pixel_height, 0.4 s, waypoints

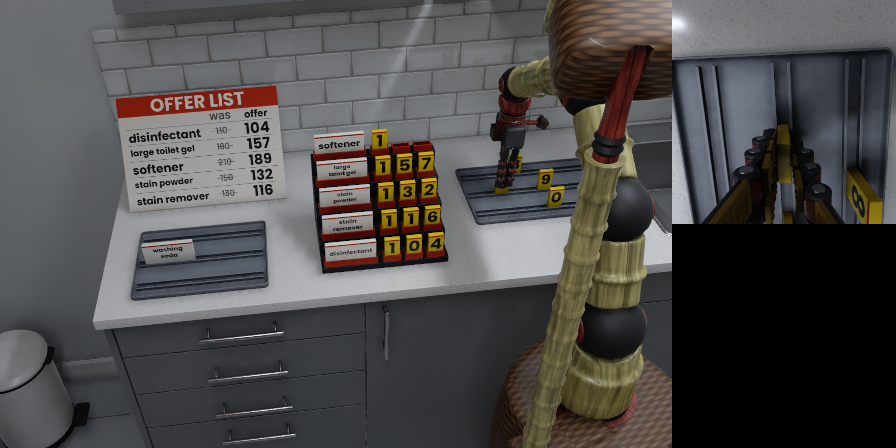R 404 1087 1509, 0 100 1, -10 -1 99, 11. Base. Camera 1142, -2 63 78, 100 3 0

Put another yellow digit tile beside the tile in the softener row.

R501162106500500500489
